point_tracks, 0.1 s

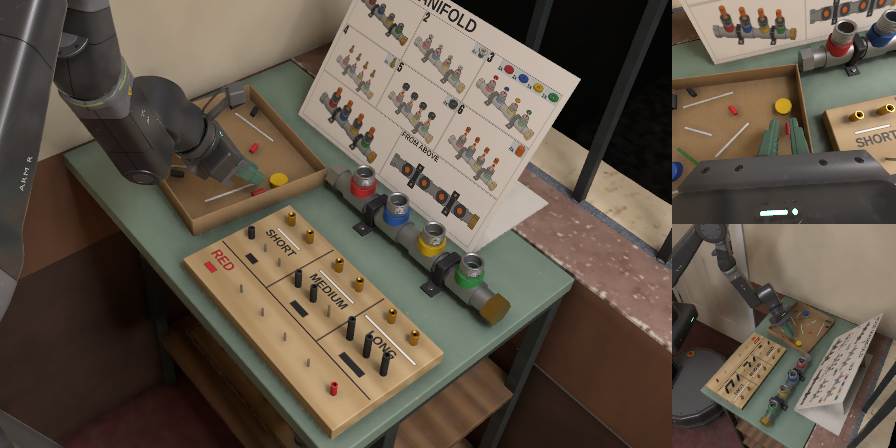R -128 -79 1190, 50 32 80, 51 64 -57, 15. Base. Camera 855, 7 -69 -72
0: (203.3, 140.8, 1.093)
1: (247.8, 165.2, 1.200)
2: (257.9, 178.7, 1.180)
base: (0.000, 0.000, 0.000)

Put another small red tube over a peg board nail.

0: (204.2, 145.7, 1.098)
1: (248.5, 169.7, 1.204)
2: (258.6, 183.1, 1.184)
